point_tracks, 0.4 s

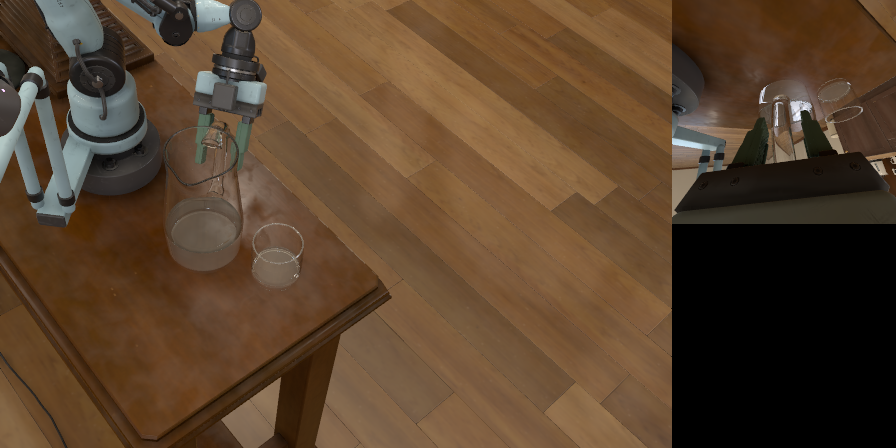R -177 -100 1133, -20 95 23, 97 22 -5, 46. Camera 947, 12 -63 -77
0: (232.1, 78.3, 1.106)
1: (197.4, 152.5, 1.135)
2: (239.6, 161.9, 1.132)

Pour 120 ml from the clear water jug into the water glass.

0: (232.6, 86.7, 1.119)
1: (195.4, 160.2, 1.135)
2: (237.6, 169.9, 1.132)
